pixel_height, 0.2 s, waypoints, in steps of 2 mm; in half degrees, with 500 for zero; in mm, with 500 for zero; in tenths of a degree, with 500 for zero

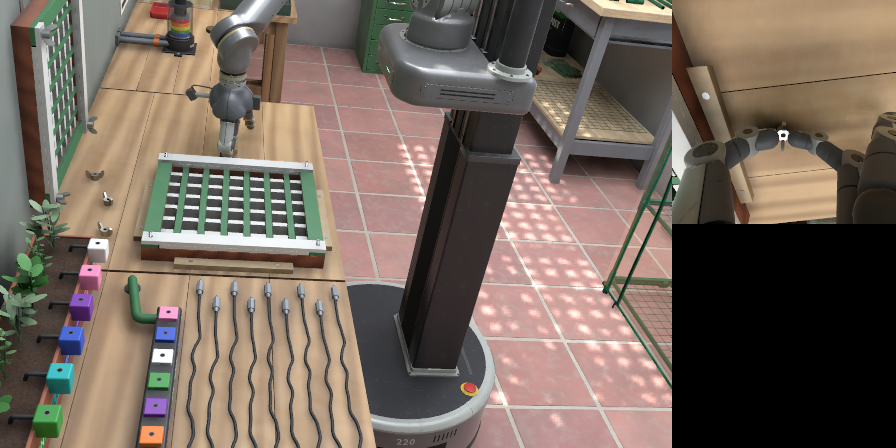R -145 807 1527, 1 100 4, 6 -4 100, 10, tips 0 -18 158, 30 121 160, 0 15 160, -30 125 157. Base. Camera 1600, 7 54 84, 99 -13 0

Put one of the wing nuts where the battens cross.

R228150396500500502490t500501499i500497502m500496498r500494505 B500500500
